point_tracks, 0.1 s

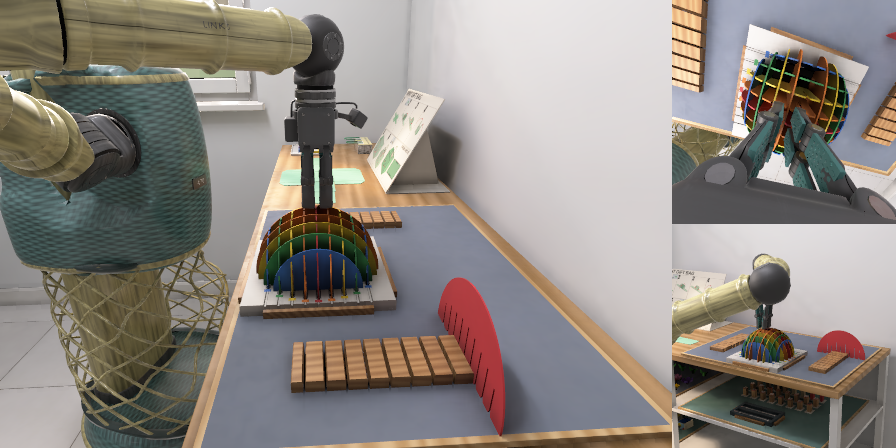R -32 -49 679, 0 92 38, 6 38 -92, 13. Camera 364, -1 -93 -38
0: (314.9, 122.4, 0.633)
1: (315.9, 191.4, 0.695)
2: (316.3, 197.6, 0.664)

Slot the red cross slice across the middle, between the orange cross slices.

0: (314.9, 122.7, 0.634)
1: (315.8, 191.8, 0.694)
2: (316.2, 197.9, 0.664)
